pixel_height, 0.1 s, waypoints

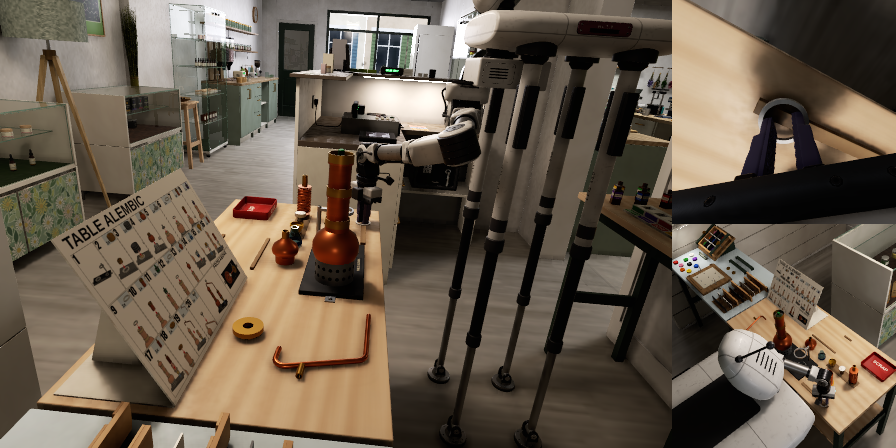R 121 490 1365, -1 100 0, 59 0 -81, 18. Base. Camera 511, 2 35 94, 100 -6 0

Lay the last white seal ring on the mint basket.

R362217026500500499503 B501501500
